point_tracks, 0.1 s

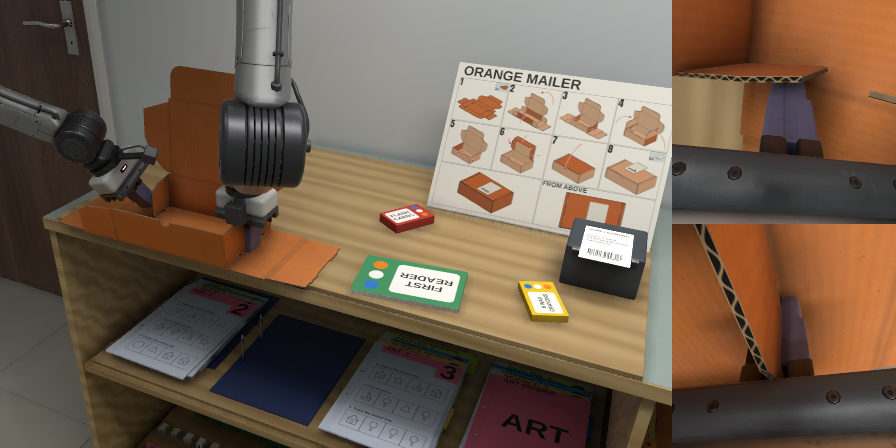R -154 31 1173, 0 87 50, 91 21 -35, 3. L -367 -46 1268, 49 63 60, -37 77 -52, 0. Base. Camera 1404, 2 -88 -47
0: (244.4, 179.7, 1.113)
1: (243.2, 238.8, 1.177)
2: (254.3, 241.5, 1.169)
10: (101.4, 156.1, 1.196)
11: (142.3, 203.3, 1.263)
12: (147.6, 195.4, 1.273)
base: (0.000, 0.000, 0.000)

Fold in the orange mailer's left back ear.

0: (244.1, 180.5, 1.112)
1: (243.8, 239.3, 1.177)
2: (253.6, 241.8, 1.170)
10: (119.0, 162.5, 1.184)
11: (157.4, 206.7, 1.263)
12: (162.4, 198.2, 1.272)
